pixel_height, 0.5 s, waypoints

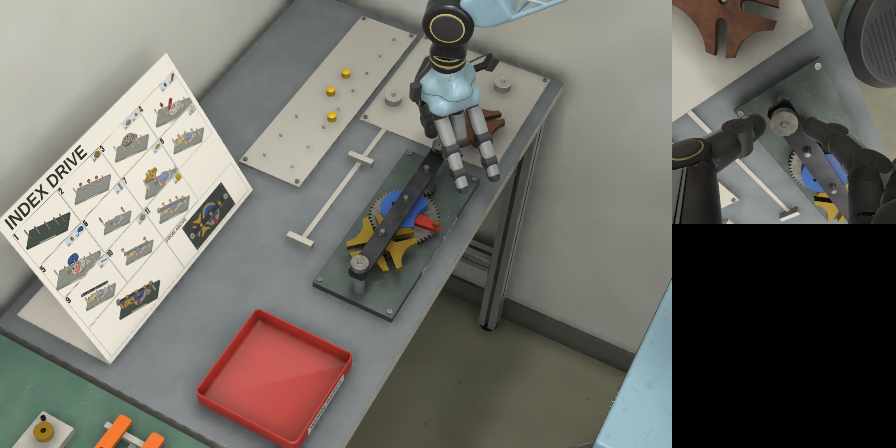R 186 1284 1237, 2 100 -2, 44 -3 -90, 36, tips 0 -31 175, 30 125 157, 0 29 178, -30 124 157. Base. Camera 1371, 0 78 63, 100 0 0

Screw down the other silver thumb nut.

R439139085500500500490t500504501i500501500m500494500r500500500 B500500500
